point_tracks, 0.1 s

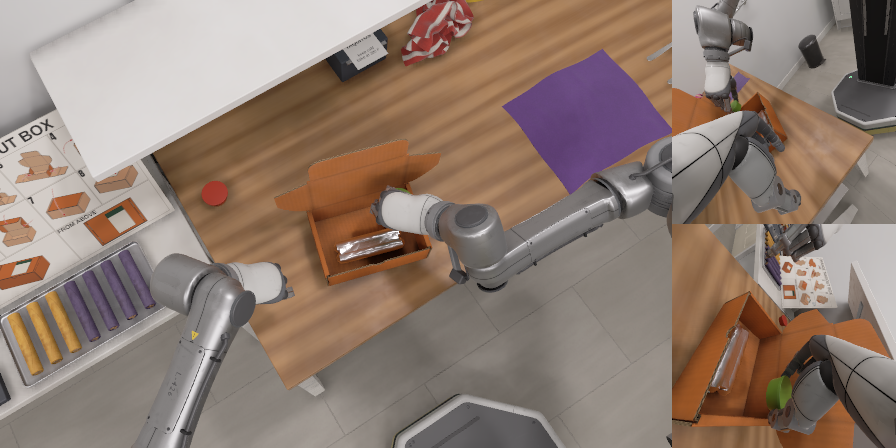R 114 -35 1086, 4 -25 97, -99 -13 1, 30, tips 13 17 134, 16 78 135, 7 48 70, -11 46 62. L -132 134 1017, -15 28 95, -95 22 -22, 41, tips 12 -12 134, 16 -90 135, 7 -47 80, -11 -43 71. Base. Camera 1136, -3 -32 -95
0: (400.1, 220.2, 0.970)
1: (409.3, 206.0, 1.085)
2: (382.6, 202.4, 1.086)
3: (0.013, 0.017, 0.134)
4: (0.016, 0.078, 0.135)
5: (0.007, 0.048, 0.070)
6: (-0.011, 0.046, 0.062)
10: (262.2, 287.1, 0.904)
11: (242.7, 303.8, 1.011)
12: (276.6, 295.2, 1.024)
13: (0.012, -0.012, 0.134)
14: (0.016, -0.090, 0.135)
15: (0.007, -0.047, 0.080)
16: (-0.011, -0.043, 0.071)
base: (0.000, 0.000, 0.000)

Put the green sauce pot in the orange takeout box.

0: (387.1, 222.7, 0.983)
1: (391.5, 207.6, 1.100)
2: (373.1, 205.9, 1.099)
3: (0.013, 0.023, 0.133)
4: (0.017, 0.072, 0.134)
10: (262.1, 287.2, 0.904)
11: (242.6, 303.9, 1.011)
12: (276.5, 295.3, 1.024)
13: (0.012, -0.012, 0.133)
14: (0.016, -0.089, 0.136)
16: (-0.011, -0.044, 0.071)
